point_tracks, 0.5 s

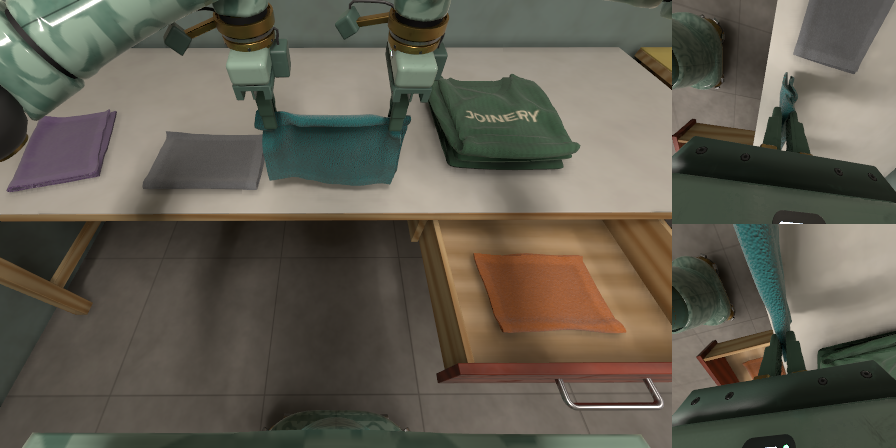R 96 -170 462, -1 50 87, 0 -87 50, 8. L -107 -173 462, 1 50 87, -2 -87 50, 8. Base. Head 0 55. Camera 1286, 0 -57 -82
0: (411.9, 41.0, 0.358)
1: (395.1, 124.8, 0.455)
2: (393.3, 112.9, 0.469)
10: (249.2, 38.3, 0.358)
11: (270.0, 110.9, 0.469)
12: (268.5, 122.6, 0.455)
base: (0.000, 0.000, 0.000)
head: (0.002, 0.961)

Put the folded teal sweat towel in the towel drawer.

0: (423.2, 69.3, 0.312)
1: (402.6, 155.7, 0.409)
2: (400.6, 142.8, 0.422)
10: (237.3, 66.2, 0.312)
11: (263.1, 140.6, 0.422)
12: (261.3, 152.9, 0.410)
